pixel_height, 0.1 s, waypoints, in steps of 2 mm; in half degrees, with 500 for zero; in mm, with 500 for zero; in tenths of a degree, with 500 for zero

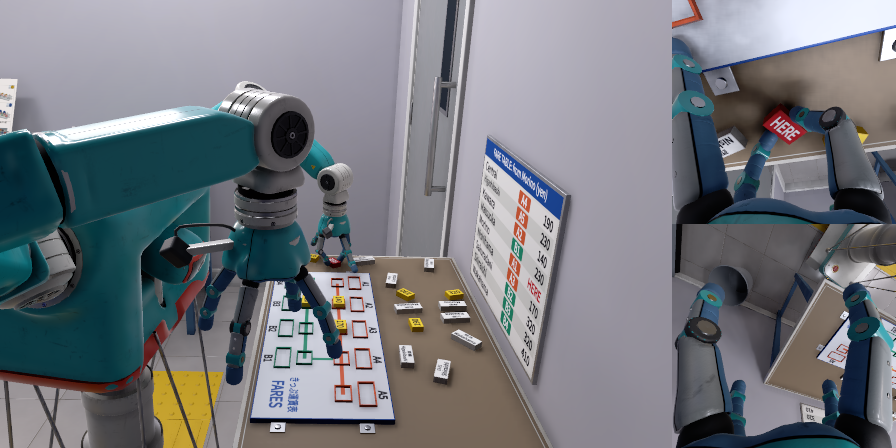R -60 317 517, 0 100 0, 32 0 95, 126, tips 0 -73 123, 72 0 123, 0 72 123, -72 0 123. L 13 599 1340, 1 100 0, -83 0 -56, 21, tips 0 17 124, 93 0 111, 0 -18 124, -96 0 108. Base. Camera 1435, 1 35 94, 100 -3 0

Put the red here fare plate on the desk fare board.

R267333559i500500500 L332259418500499500501t500500499i503500497m500502499r500500501 B500500500
